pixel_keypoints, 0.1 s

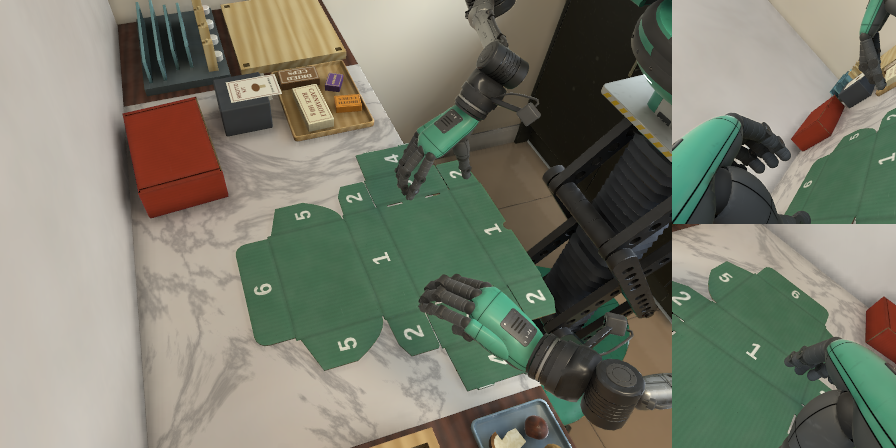R 183 -74 901, 5 70 71, -92 30 -24, 96, tips 15 -12 123, 21 106 124, 4 106 125, -13 107 122, -28 104 102. L 161 124 712, -53 14 83, 52 84 19, 52, tips 15 -15 124, 21 -81 125, 4 -83 125, -12 -84 122, -27 -85 109. Base. Camera 779, 0 -62 -79

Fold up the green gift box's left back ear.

R616398518637468510580491513t500500500i500500500m500499501r500500500l500500500 L669656537608671532590605526t500504500i500498500m500499500 B500500500
